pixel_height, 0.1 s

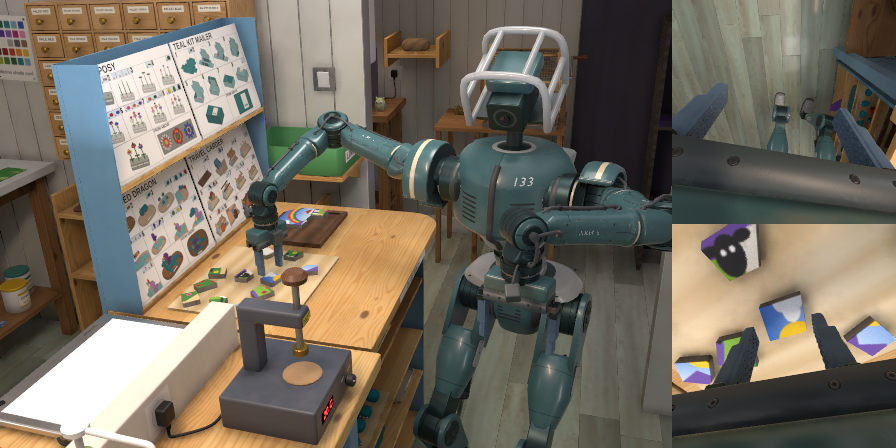R -222 831 1684, 0 100 0, 63 0 77, 56. L 281 676 1045, 0 100 0, -82 0 57, 110. Base. Camera 886, -2 39 92, 100 5 0

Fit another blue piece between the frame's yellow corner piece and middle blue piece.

R270270041 L515336211 B500500500
